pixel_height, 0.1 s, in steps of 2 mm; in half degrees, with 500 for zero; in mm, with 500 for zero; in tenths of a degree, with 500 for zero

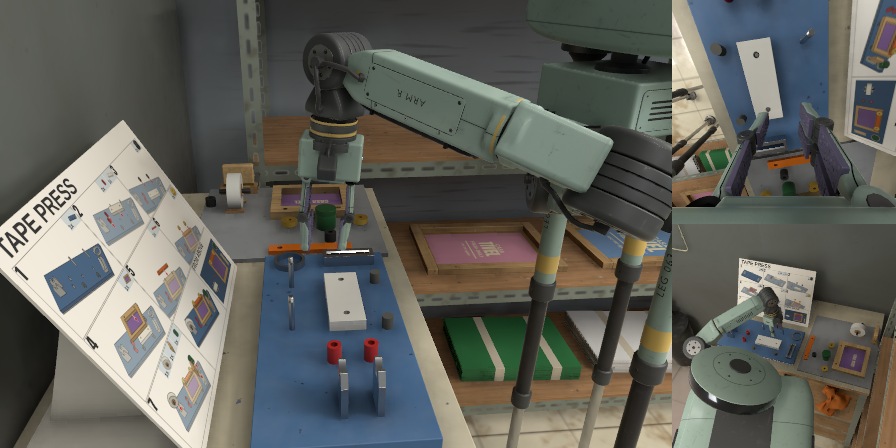R -17 342 708, -8 100 0, -99 -8 7, 39. Base. Camera 1311, 0 42 91, 100 0 0

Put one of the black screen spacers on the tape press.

R307219487497517508500 B500500500
